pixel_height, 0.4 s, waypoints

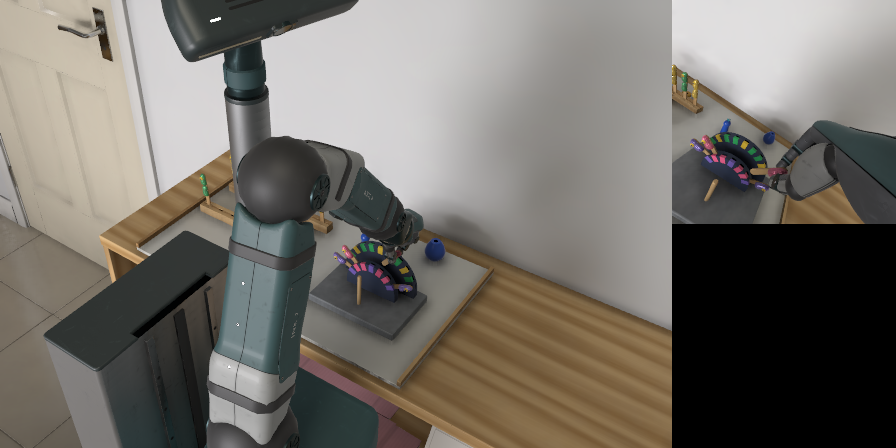R 109 895 1049, -8 98 17, 63 -8 77, 0, tips 15 36 125, 16 59 125, 6 44 73. Base. Camera 1075, 0 62 79, 100 0 0

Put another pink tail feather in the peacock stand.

R402261149496498498501t500502500i500500499m500500501 B500500500
